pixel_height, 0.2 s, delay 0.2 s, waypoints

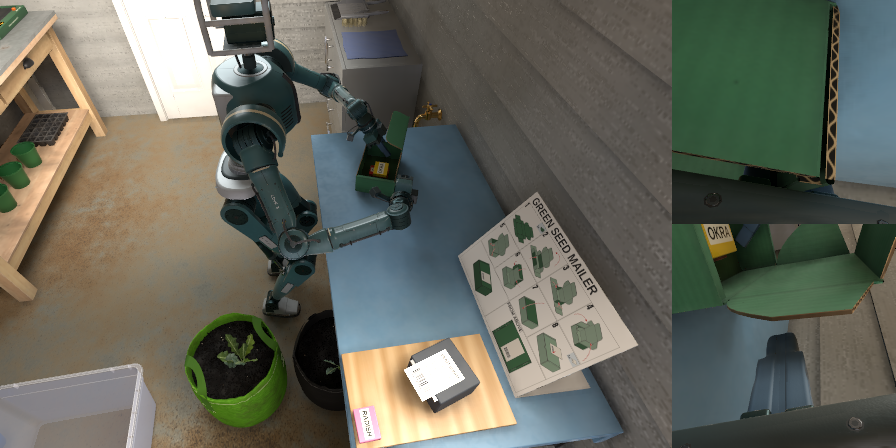R 220 847 920, 22 20 95, 4 -98 20, 0. L 197 948 1183, 59 79 -16, 25 1 97, 9. Base. Camera 975, 0 76 65, 100 0 0

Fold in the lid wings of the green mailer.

R389176119499513501500 L387153017500500500491 B500500500
